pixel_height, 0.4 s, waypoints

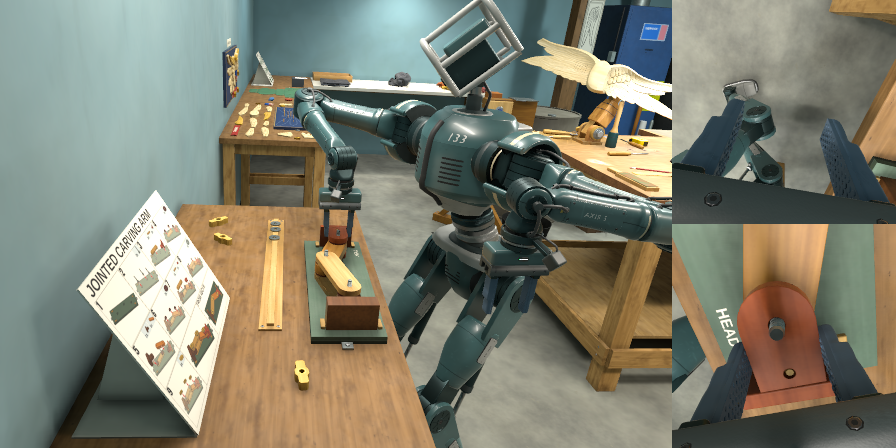R 39 550 1291, 0 100 0, -100 0 -9, 51. L 342 474 811, 0 100 0, -99 0 -14, 60. Base. Camera 631, 2 38 93, 100 -6 0

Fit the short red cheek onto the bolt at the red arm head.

R337231080500500500513 L505304157 B500500500
